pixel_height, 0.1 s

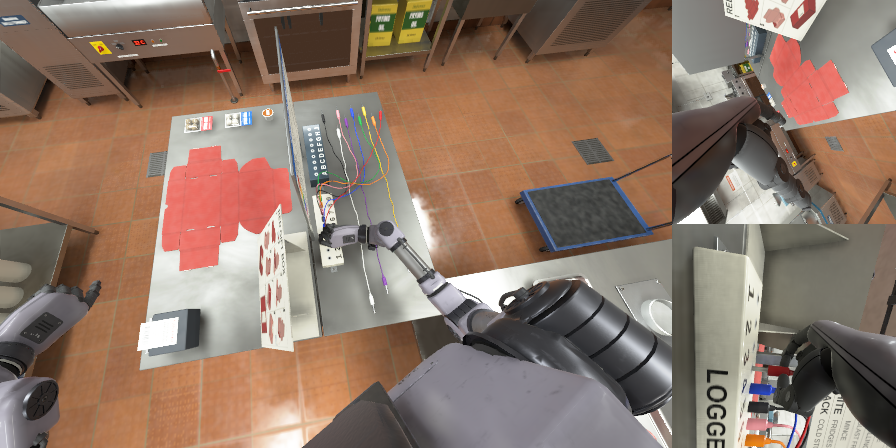R -45 763 275, -68 42 60, -73 -27 -63, 2, tips 16 34 108, 22 57 109, 5 46 62, -12 44 56, -28 40 51. L -573 490 19, -77 49 40, -59 -33 -74, 71, tips 15 12 123, 26 -104 124, 5 -44 74, -11 -40 66, -27 -37 59. Base. Head -34 69. Camera 843, 0 93 36, 100 0 0

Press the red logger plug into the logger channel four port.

R322229079500500500498t503510495i499491495r500500499l500501499 L058300353500500500501t500500500i500500500m500500500r500501500l500500500 B500500500
